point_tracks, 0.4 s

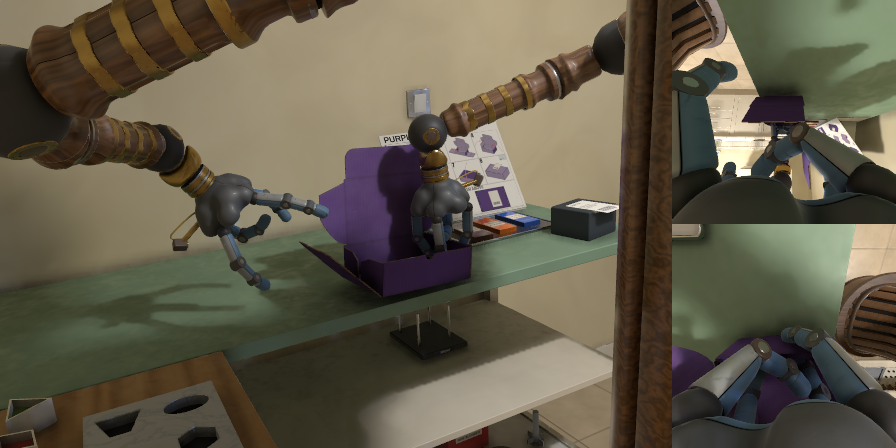R 257 69 1277, 23 92 32, -34 38 -86, 0, tips 0 28 115, 10 -2 179, 0 28 180, -26 0 179. L -121 44 1095, 65 62 44, -75 41 52, 84, tips 0 -37 111, 93 0 179, 0 -140 160, -92 0 179. Base. Camera 1299, -9 -96 -25
0: (439.4, 204.1, 1.238)
1: (449.0, 251.5, 1.285)
2: (447.5, 255.2, 1.268)
3: (0.000, 0.028, 0.115)
4: (0.010, -0.002, 0.179)
5: (0.000, 0.028, 0.180)
6: (-0.026, 0.000, 0.179)
10: (227.7, 206.8, 1.042)
11: (254.9, 255.8, 1.122)
12: (291.6, 235.3, 1.068)
13: (0.000, -0.037, 0.111)
14: (0.093, 0.000, 0.179)
15: (0.000, -0.140, 0.160)
16: (-0.092, 0.000, 0.179)
base: (0.000, 0.000, 0.000)

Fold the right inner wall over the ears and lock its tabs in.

0: (439.4, 206.5, 1.240)
1: (449.0, 254.0, 1.286)
2: (447.6, 257.7, 1.269)
3: (0.000, 0.043, 0.118)
4: (0.002, 0.006, 0.173)
5: (0.000, 0.027, 0.179)
6: (-0.029, -0.001, 0.179)
10: (227.5, 206.8, 1.042)
11: (256.1, 255.1, 1.120)
12: (289.8, 236.2, 1.071)
13: (0.000, -0.034, 0.121)
14: (0.077, 0.000, 0.182)
15: (0.000, -0.127, 0.170)
16: (-0.072, 0.000, 0.180)
